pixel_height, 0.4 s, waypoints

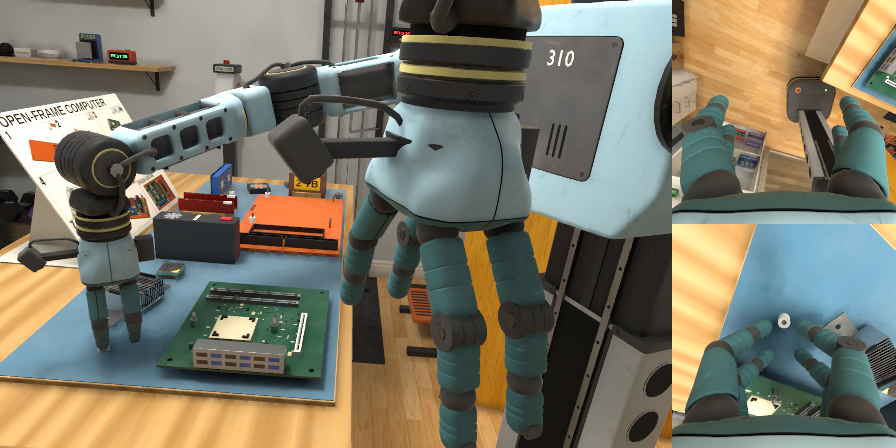R -266 358 522, 0 100 0, -47 0 88, 23, tips 19 -20 131, 19 20 131, -19 20 131, -19 -20 131. L 60 154 232, 0 100 0, -34 0 94, 112, tips 19 66 131, 19 -66 131, -19 -66 131, -19 66 131. Base. Camera 396, 2 35 94, 100 -6 0

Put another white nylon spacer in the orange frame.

R116336024500500500489t500507500i500495500m500495500r500505500 L421335243 B500500500
